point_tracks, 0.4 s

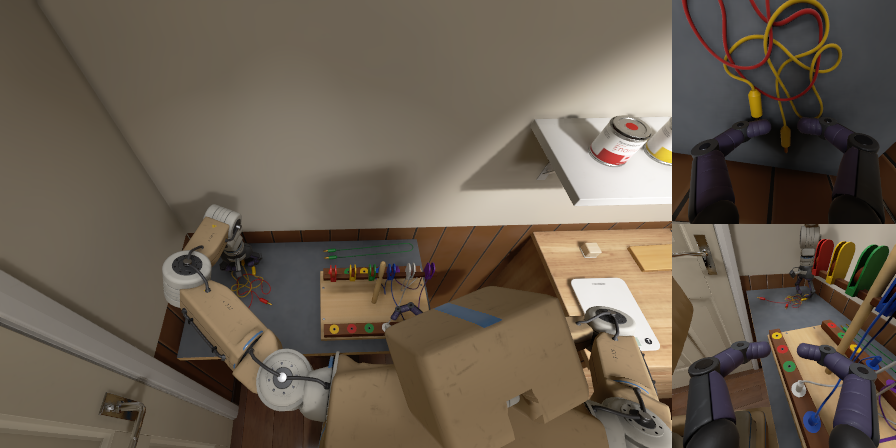R 134 255 865, -91 -6 40, 29 -78 55, 27, tips 0 -22 130, 0 21 131. L -304 143 1126, -3 50 87, -95 25 -18, 27, tips 0 22 130, 0 -21 130. Base. Camera 1012, 0 -57 -82
0: (436.8, 332.6, 0.817)
1: (386.0, 332.4, 0.852)
2: (389.8, 314.9, 0.878)
3: (0.000, -0.022, 0.130)
4: (0.000, 0.021, 0.131)
10: (235.1, 250.7, 1.022)
11: (236.0, 268.2, 1.122)
12: (250.2, 264.2, 1.131)
13: (0.000, 0.022, 0.130)
14: (0.000, -0.021, 0.130)
base: (0.000, 0.000, 0.000)

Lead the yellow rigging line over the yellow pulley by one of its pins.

0: (436.9, 332.3, 0.817)
1: (386.0, 332.3, 0.852)
2: (389.9, 314.6, 0.878)
4: (0.000, 0.022, 0.131)
10: (234.8, 247.6, 1.038)
11: (237.3, 264.8, 1.139)
12: (248.2, 261.8, 1.146)
13: (0.000, 0.017, 0.130)
14: (0.000, -0.016, 0.130)
